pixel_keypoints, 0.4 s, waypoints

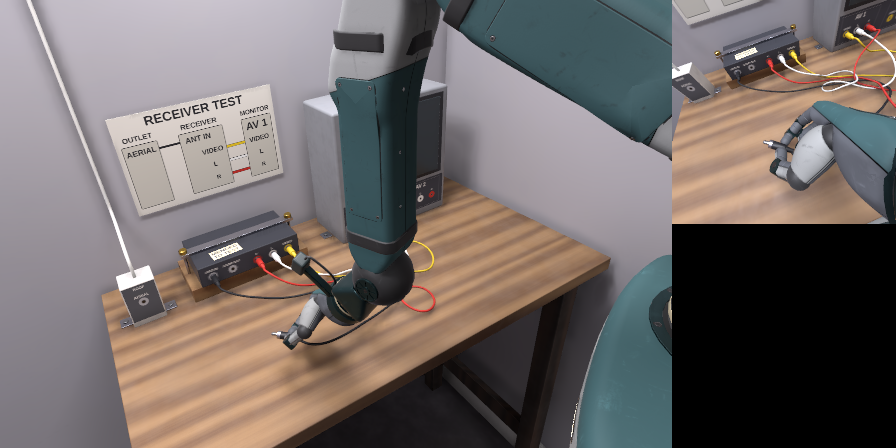R -75 183 710, -66 73 21, 12 -17 98, 1, tips 18 35 106, 19 56 108, 6 45 63. Camera 568, -8 -85 -52

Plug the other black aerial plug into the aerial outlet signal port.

R448599523392672518397670511t502518489i504484489m500500500
